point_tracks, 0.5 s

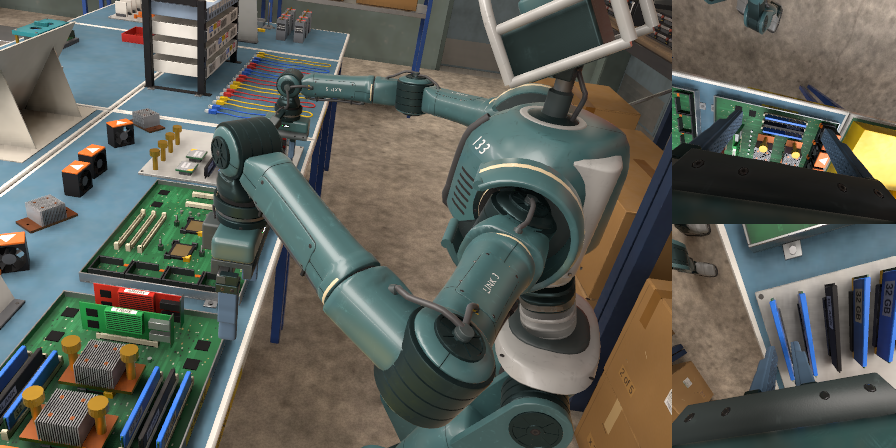R -136 -164 1495, -13 86 50, -99 -16 2, 20. L -123 95 727, -12 85 50, -9 50 -86, 110. Base. Camera 679, 12 -86 -50
0: (286.8, 116.6, 1.435)
1: (290.5, 161.3, 1.495)
2: (275.3, 159.0, 1.495)
10: (242.7, 216.3, 0.666)
11: (225.8, 331.2, 0.671)
12: (249.6, 268.5, 0.783)
base: (0.000, 0.000, 0.000)

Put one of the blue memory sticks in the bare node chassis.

0: (285.9, 124.9, 1.446)
1: (289.8, 169.1, 1.505)
2: (274.7, 166.8, 1.506)
10: (242.6, 216.3, 0.666)
11: (225.7, 331.2, 0.671)
12: (249.5, 268.5, 0.783)
